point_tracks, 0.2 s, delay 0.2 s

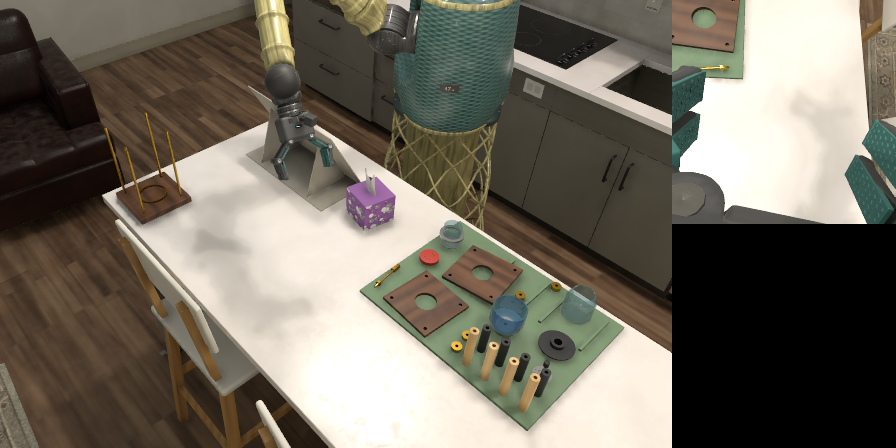R -72 -128 1465, 25 95 18, -89 30 -34, 112. Base. Camera 1250, 1 -74 -67
0: (293.5, 125.2, 1.443)
1: (329.6, 165.1, 1.488)
2: (282.0, 179.4, 1.443)
base: (0.000, 0.000, 0.000)

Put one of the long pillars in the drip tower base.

0: (293.7, 125.1, 1.443)
1: (329.7, 164.9, 1.488)
2: (282.1, 179.2, 1.443)
base: (0.000, 0.000, 0.228)
